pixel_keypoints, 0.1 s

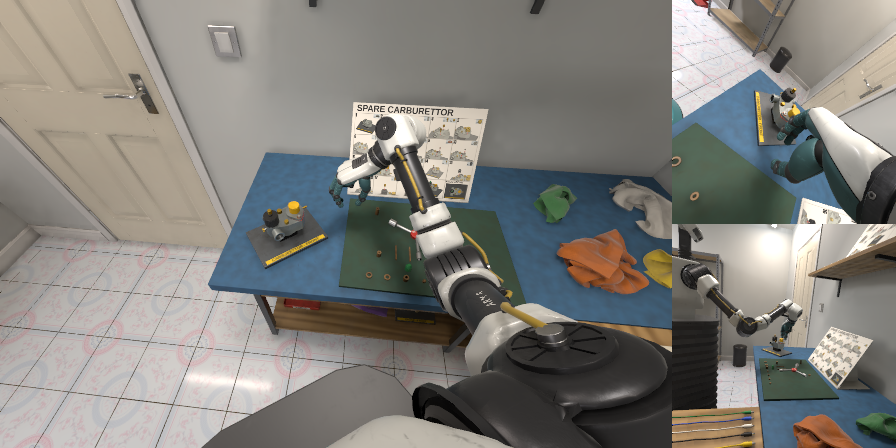R 36 -60 739, -6 64 76, -100 -3 -5, 30, tips 15 24 125, 23 69 126, 6 69 125, -10 40 66, -21 40 59. Base. Head -26 49. Camera 694, 0 -65 -76

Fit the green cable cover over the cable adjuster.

R517410499524465500502464499t500500500m500500500r500500500l500500499 B503503478 E501500
